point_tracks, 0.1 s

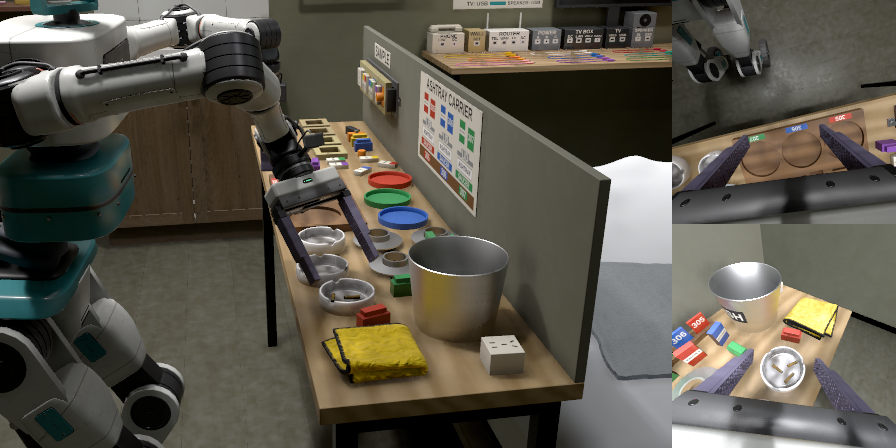R 11 68 1294, 45 86 -23, -81 28 -51, 110. L -149 -148 1686, 0 93 37, -6 -36 93, 128. Base. Camera 606, 0 -93 -36
0: (309.9, 202.0, 1.322)
1: (372.4, 251.8, 1.327)
2: (309.5, 276.0, 1.261)
10: (264.5, 100.4, 1.642)
11: (267.2, 145.8, 1.755)
12: (265.8, 165.1, 1.617)
base: (0.000, 0.000, 0.000)

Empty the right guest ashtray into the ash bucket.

0: (309.7, 206.8, 1.325)
1: (373.1, 255.5, 1.326)
2: (312.2, 277.3, 1.252)
10: (264.5, 100.4, 1.642)
11: (267.3, 145.8, 1.755)
12: (265.8, 165.1, 1.617)
